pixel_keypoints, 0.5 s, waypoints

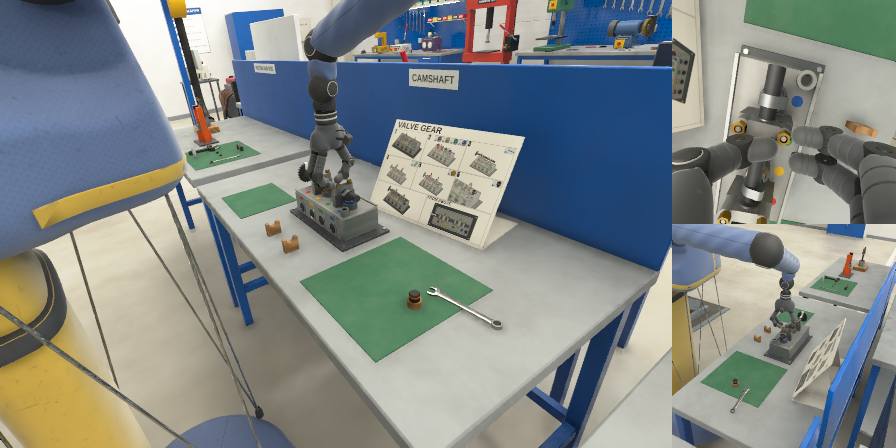R -8 -114 1035, 10 87 47, -74 38 -55, 12, tips 0 -18 159, 15 17 160, -15 16 160. Camera 539, -10 -88 -47

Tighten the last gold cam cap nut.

R492380494495438496496444493t500500500m500500500
